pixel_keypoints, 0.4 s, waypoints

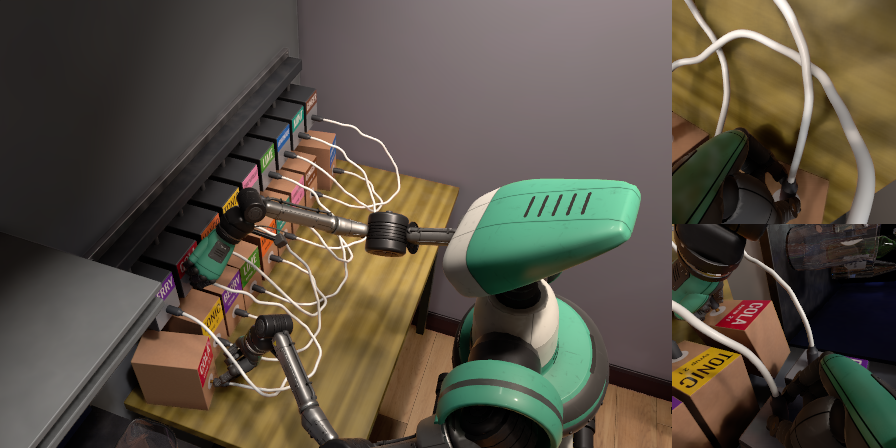R -308 115 1341, -61 33 72, -24 79 -56, 1, tips 19 38 123, 16 62 126, 6 45 62, -10 43 56, -22 42 51. L -262 361 1389, -79 61 2, -13 -14 -98, 3, tips 15 -34 124, 16 -59 126, 7 -45 63, -10 -43 56, -22 -42 51. Base. Camera 1264, 0 -73 -68

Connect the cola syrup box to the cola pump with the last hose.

R387554500362572498359581501t500500499i501500500m500500500r500500500l500500500 L420685501378733503380732498t505459478i509541475m500500500r500500500l500500500 B500500500
